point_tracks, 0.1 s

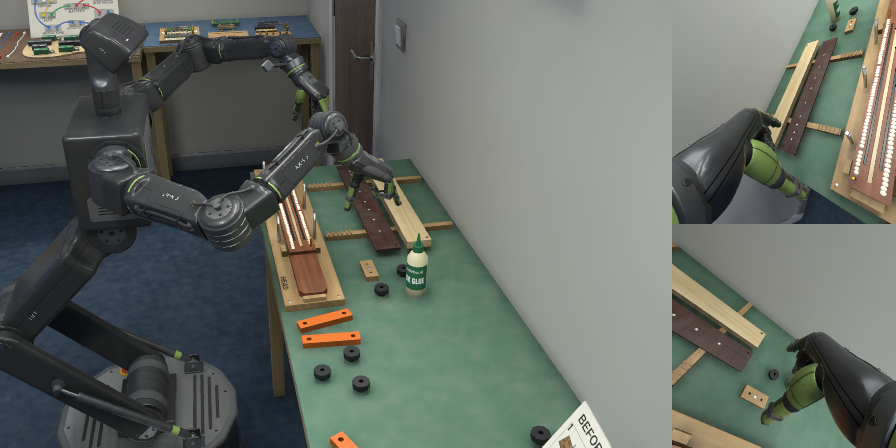R 84 -46 1627, 1 88 48, 98 -11 18, 71, tips 15 -12 123, 15 105 124, 6 44 76, -10 40 68, -21 38 63. L -66 -291 2059, 0 87 49, -86 -25 44, 72, tips 15 12 123, 15 -106 124, 7 -44 74, -10 -40 66, -21 -39 60. Base. Camera 916, 0 -87 -48
0: (373.4, 152.9, 1.570)
1: (352.7, 204.6, 1.619)
2: (392.2, 200.5, 1.635)
3: (0.015, -0.012, 0.123)
4: (0.015, 0.105, 0.124)
5: (0.006, 0.044, 0.076)
6: (-0.010, 0.040, 0.068)
7: (-0.021, 0.038, 0.063)
10: (310.9, 79.1, 2.001)
11: (298.0, 117.2, 2.080)
12: (325.6, 123.2, 2.039)
13: (0.015, 0.012, 0.123)
14: (0.015, -0.106, 0.124)
15: (0.007, -0.044, 0.074)
16: (-0.010, -0.040, 0.066)
17: (-0.021, -0.039, 0.060)
base: (0.000, 0.000, 0.000)

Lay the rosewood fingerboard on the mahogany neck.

0: (373.4, 152.9, 1.570)
1: (353.1, 204.5, 1.619)
2: (391.7, 200.5, 1.635)
3: (0.015, -0.009, 0.124)
4: (0.015, 0.102, 0.124)
5: (0.006, 0.043, 0.075)
6: (-0.010, 0.040, 0.066)
7: (-0.021, 0.039, 0.060)
10: (311.1, 79.1, 2.001)
11: (298.7, 117.4, 2.079)
12: (325.3, 123.0, 2.040)
13: (0.015, 0.007, 0.124)
14: (0.015, -0.100, 0.125)
16: (-0.010, -0.041, 0.065)
